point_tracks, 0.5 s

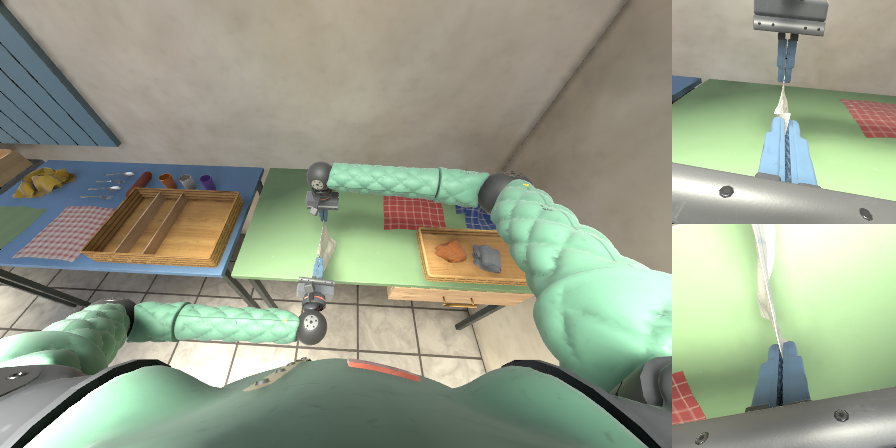R -46 -24 866, 1 61 79, -100 -3 3, 2. L -56 128 753, 6 -75 66, 99 13 7, 2. Base. Head 0 52. Camera 1667, 0 -61 -79
0: (321.3, 194.9, 0.771)
1: (325.8, 216.9, 0.866)
2: (320.2, 216.7, 0.866)
10: (314.0, 295.2, 0.673)
11: (321.4, 261.3, 0.754)
12: (315.0, 260.6, 0.752)
base: (0.000, 0.000, 0.000)
head: (0.001, 0.908)

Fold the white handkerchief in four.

0: (307.8, 188.2, 0.749)
1: (313.7, 211.5, 0.844)
2: (308.3, 211.3, 0.845)
10: (298.2, 290.8, 0.652)
11: (307.3, 256.1, 0.731)
12: (301.2, 255.8, 0.732)
base: (0.000, 0.000, 0.001)
head: (0.003, 0.908)
